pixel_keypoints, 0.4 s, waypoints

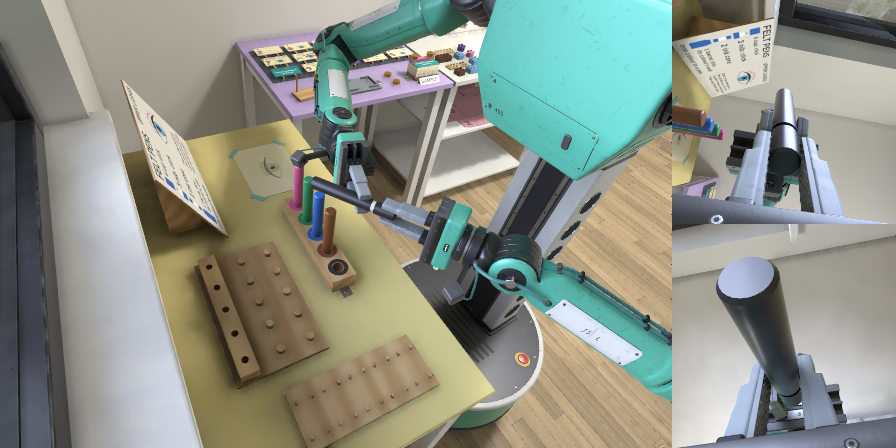R 45 -41 698, 20 72 -67, -8 69 72, 22. L 88 -19 682, -88 -38 27, 7 -68 -73, 22. Base. Camera 733, 8 -69 -72

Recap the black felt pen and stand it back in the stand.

R522405491540463501538476479 L621524500553475512551488489 B500500500
